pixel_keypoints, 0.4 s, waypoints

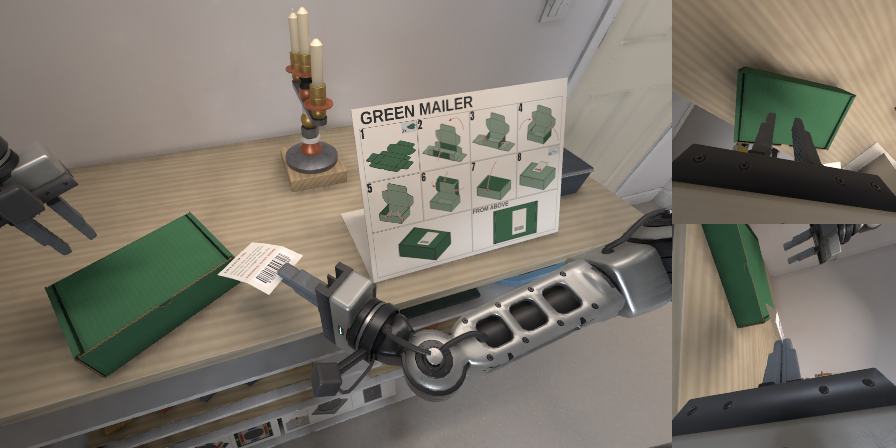R -64 70 421, -79 -38 48, -7 -73 -68, 0. L -365 19 428, 10 62 78, 69 -61 39, 24. Base. Head -12 46. Camera 482, 0 -70 -72

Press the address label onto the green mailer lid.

R390640490353566519347552521 L156423500254504500222534500 B500500500 E499500
